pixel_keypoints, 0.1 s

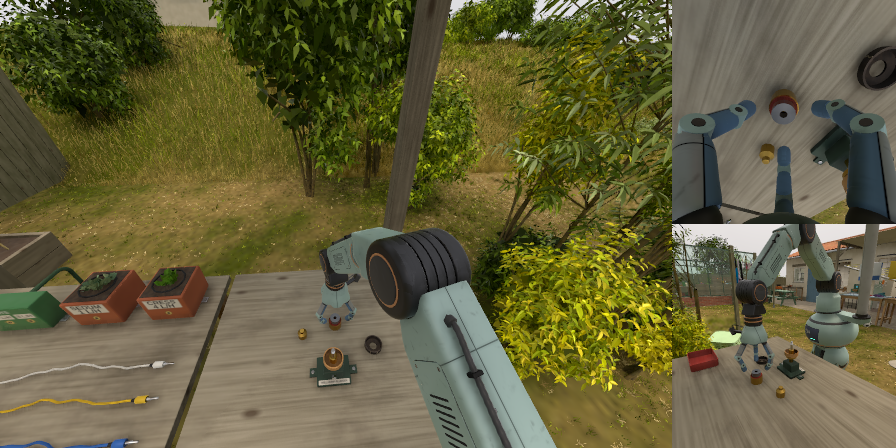R -3 301 781, 0 81 59, 13 58 -80, 72, tips 0 -44 146, 38 21 146, -38 22 146. Base. Camera 1576, 0 -81 -59

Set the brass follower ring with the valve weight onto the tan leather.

R498597503496616498500648509t500505500i496498500m504498500 B500500500
